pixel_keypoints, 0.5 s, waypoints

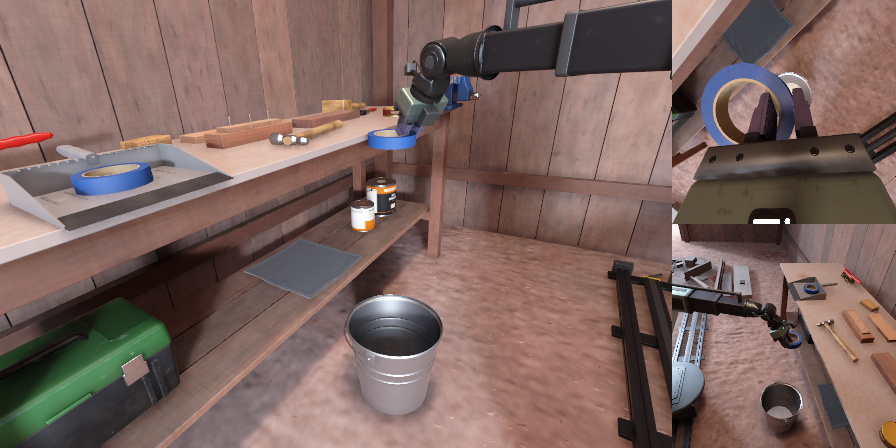R 170 -221 803, -19 53 83, 92 -20 34, 23. Camera 923, -6 -92 -39

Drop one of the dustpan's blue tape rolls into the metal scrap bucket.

R590338532567396533573396523
